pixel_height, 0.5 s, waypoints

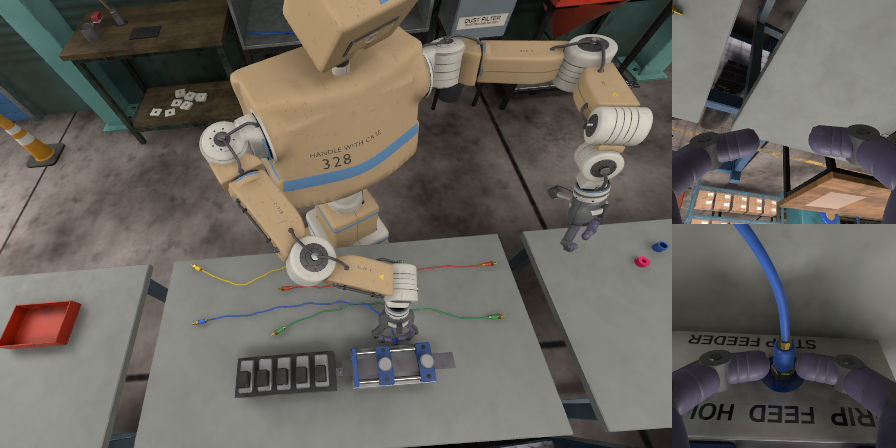R 112 924 149, 3 94 -35, 100 0 8, 15, tips 0 -17 130, 0 14 131. L 557 707 335, 25 90 -36, 82 0 57, 29, tips 0 23 130, 0 -22 131. Base. Camera 963, -5 86 50, 100 6 0

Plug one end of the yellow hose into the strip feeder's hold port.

R389312091499451498513t500494500i500507500 L578243256500500500499t500500500i500500500 B500500500
